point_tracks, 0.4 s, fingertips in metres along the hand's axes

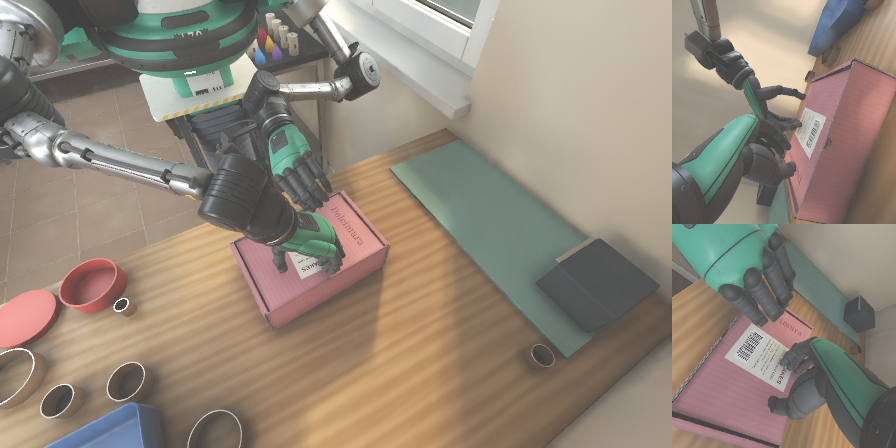R -57 61 507, -19 66 73, 87 -24 43, 50, tips 15 14 124, 21 79 125, 4 79 125, -12 80 122, -27 82 109. L -43 -44 560, 56 71 43, 0 -52 85, 18, tips 15 -30 125, 21 -63 125, 4 -63 125, -13 -64 121, -28 -66 110. Base. Camera 1397, 0 -59 -81
0: (309.7, 210.5, 0.419)
1: (281.1, 265.7, 0.492)
2: (319.5, 253.7, 0.522)
3 thumb: (0.015, 0.014, 0.124)
4 index: (0.021, 0.079, 0.125)
5 middle: (0.004, 0.079, 0.125)
6 ring: (-0.012, 0.080, 0.122)
7 little: (-0.027, 0.082, 0.109)
10: (269.8, 147.1, 0.508)
11: (312.6, 195.1, 0.576)
12: (311.4, 204.4, 0.544)
13 thumb: (0.015, -0.030, 0.125)
14 index: (0.021, -0.063, 0.125)
15 middle: (0.004, -0.063, 0.125)
16 ring: (-0.013, -0.064, 0.121)
17 little: (-0.028, -0.066, 0.110)
base: (0.000, 0.000, 0.000)

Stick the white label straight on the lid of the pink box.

0: (310.4, 213.3, 0.423)
1: (280.0, 267.9, 0.494)
2: (320.2, 255.5, 0.526)
3 thumb: (0.015, 0.015, 0.124)
4 index: (0.021, 0.084, 0.126)
5 middle: (0.003, 0.082, 0.126)
6 ring: (-0.013, 0.080, 0.121)
10: (301.5, 143.6, 0.488)
11: (333.6, 192.9, 0.572)
12: (327.6, 206.2, 0.547)
16 ring: (-0.013, -0.063, 0.121)
